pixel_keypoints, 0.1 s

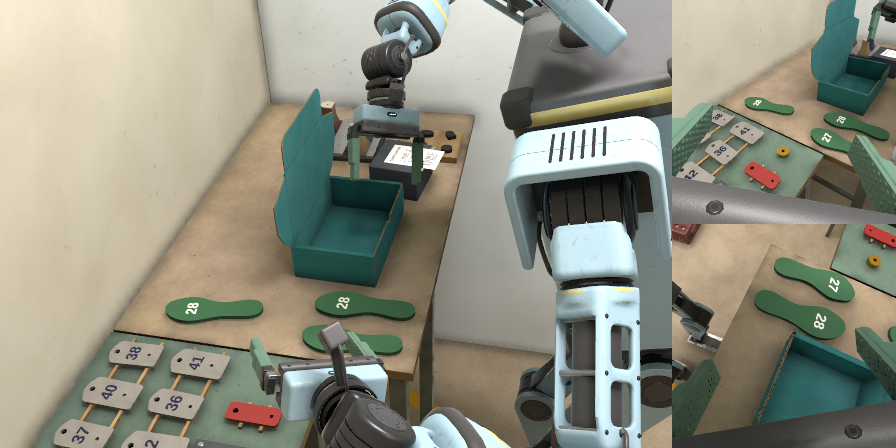R 90 -86 1335, -1 100 -7, -93 -3 -36, 110. L -37 147 898, -33 -32 89, 94 -1 34, 110. Base. Camera 934, -8 -80 -59

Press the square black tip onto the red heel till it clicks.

R549323530577424514508410536 L502760501519676501417687501 B500500500
